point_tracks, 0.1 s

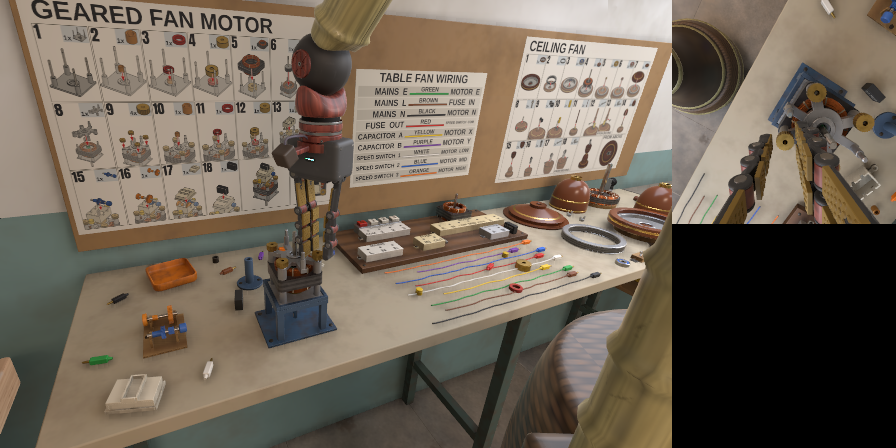R -29 34 620, -4 91 40, -85 -24 47, 25. Camera 459, 4 -91 -41
0: (318.7, 174.2, 0.571)
1: (328.8, 247.2, 0.609)
2: (306.6, 240.1, 0.630)

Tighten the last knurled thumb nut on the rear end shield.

0: (318.1, 175.9, 0.572)
1: (326.0, 246.3, 0.618)
2: (307.7, 243.6, 0.624)
